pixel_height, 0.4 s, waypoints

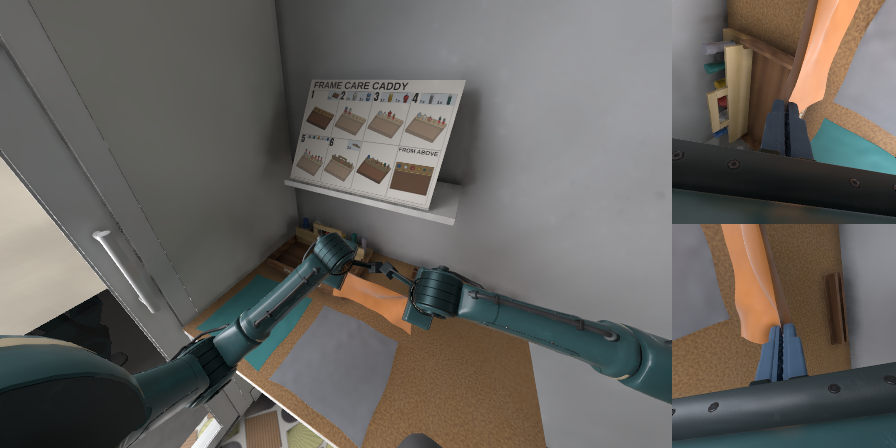R 189 450 352, 14 81 57, 41 -57 71, 2. L 21 446 448, 12 80 58, -41 57 -71, 2. Base. Head 18 33. Camera 628, 0 55 84, 100 0 0

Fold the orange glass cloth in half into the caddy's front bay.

R413299178500500500498 L343270182500500500499 B512511513
